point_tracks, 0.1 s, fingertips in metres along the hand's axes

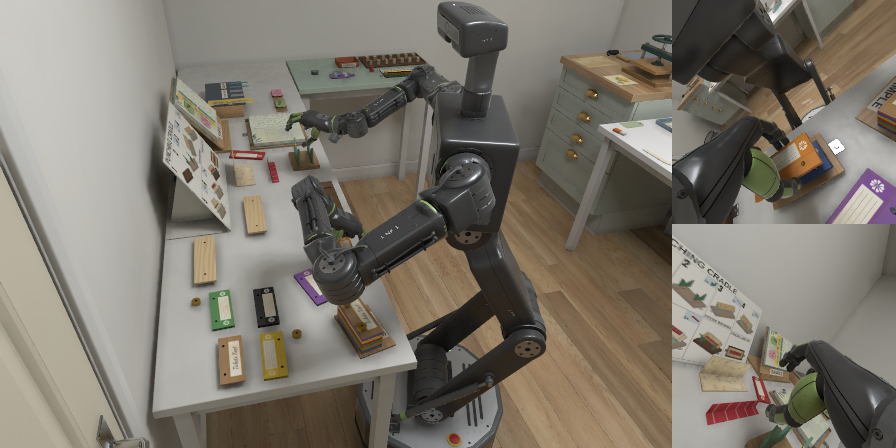R -131 -298 1667, -62 43 66, -66 -73 -15, 60, tips 15 10 124, 24 84 126, 7 84 125, -10 41 66, -21 39 60. L 27 75 1327, -5 79 62, -97 10 -20, 50, tips 15 -14 124, 23 -79 126, 6 -79 126, -9 -41 59, -21 -40 54. Base. Camera 927, 1 -80 -60
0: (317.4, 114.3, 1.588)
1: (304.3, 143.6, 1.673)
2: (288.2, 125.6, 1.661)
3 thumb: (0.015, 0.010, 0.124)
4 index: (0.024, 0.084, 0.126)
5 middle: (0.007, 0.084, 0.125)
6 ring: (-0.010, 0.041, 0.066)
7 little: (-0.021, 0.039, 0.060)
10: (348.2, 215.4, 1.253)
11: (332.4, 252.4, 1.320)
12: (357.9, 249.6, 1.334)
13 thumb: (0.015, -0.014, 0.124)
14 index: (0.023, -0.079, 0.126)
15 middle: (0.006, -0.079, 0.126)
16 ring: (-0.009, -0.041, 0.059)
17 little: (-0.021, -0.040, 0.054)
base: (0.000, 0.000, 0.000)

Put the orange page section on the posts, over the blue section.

0: (317.4, 114.3, 1.588)
1: (304.3, 143.6, 1.673)
2: (288.3, 125.6, 1.662)
10: (349.5, 216.6, 1.257)
11: (335.4, 253.0, 1.324)
12: (355.6, 251.2, 1.336)
13 thumb: (0.016, -0.019, 0.124)
14 index: (0.023, -0.076, 0.125)
15 middle: (0.006, -0.076, 0.125)
16 ring: (-0.010, -0.041, 0.059)
